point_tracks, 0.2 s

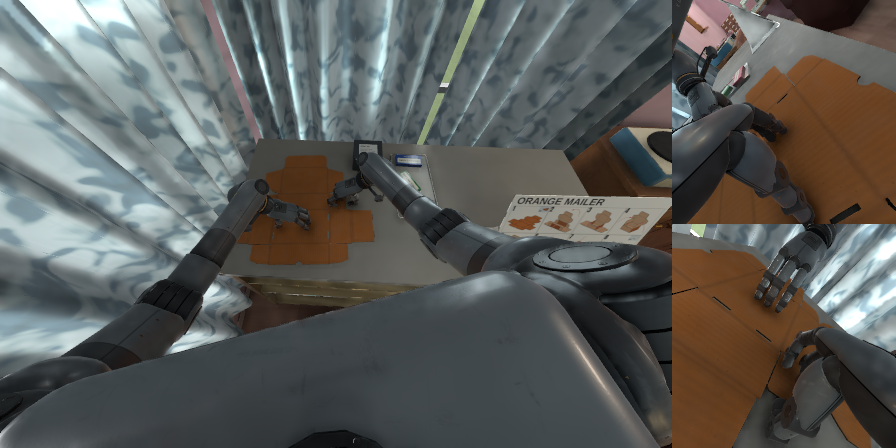R 24 -78 890, -11 47 88, -99 -3 -10, 25, tips 17 18 108, 27 75 109, 6 44 76, -13 40 67. L -162 6 830, 4 39 92, -100 3 3, 94, tips 17 10 122, 28 -100 125, 6 -101 124, -18 -102 121. Base. Head -14 62. Camera 1529, 0 -47 -88
0: (345.3, 184.8, 0.785)
1: (346.5, 203.7, 0.892)
2: (335.3, 203.3, 0.887)
3: (0.017, 0.018, 0.108)
4: (0.027, 0.075, 0.109)
5: (0.006, 0.044, 0.076)
6: (-0.013, 0.040, 0.067)
10: (283.4, 210.1, 0.720)
11: (276.1, 225.0, 0.832)
12: (306.7, 224.2, 0.828)
13: (0.017, 0.010, 0.122)
14: (0.028, -0.100, 0.125)
15: (0.006, -0.101, 0.124)
16: (-0.018, -0.102, 0.121)
base: (0.000, 0.000, 0.000)
head: (-0.246, 1.081)

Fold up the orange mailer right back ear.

0: (342.7, 184.1, 0.790)
1: (344.3, 203.1, 0.897)
2: (333.0, 202.7, 0.893)
5: (0.006, 0.045, 0.075)
10: (283.6, 212.4, 0.733)
11: (278.2, 227.0, 0.844)
12: (304.6, 226.3, 0.841)
13: (0.017, 0.006, 0.124)
14: (0.028, -0.099, 0.126)
15: (0.006, -0.100, 0.125)
